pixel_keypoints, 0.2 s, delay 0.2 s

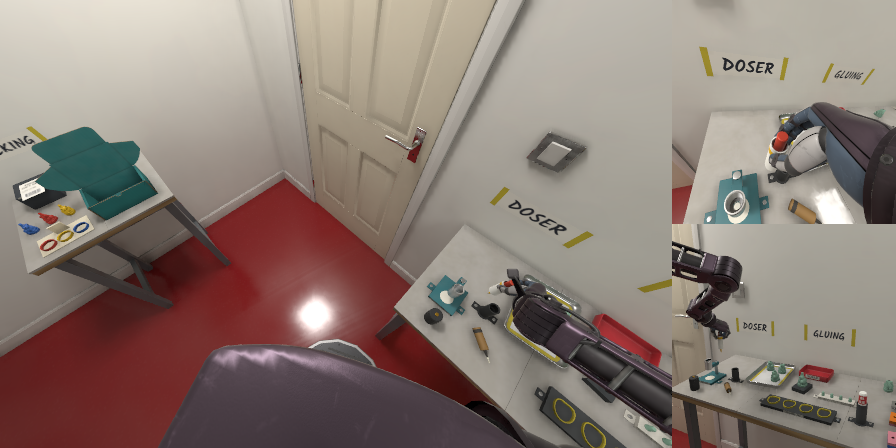R 438 160 573, -7 10 99, 99 -14 9, 17, tips 13 25 104, 20 55 105, 6 54 105, -8 34 50, -18 33 46. Base. Camera 786, 0 -55 -84

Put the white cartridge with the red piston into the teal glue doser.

R681588561635582546642578547t501513496i499493498m500493497r500500498l500500498 B500500500
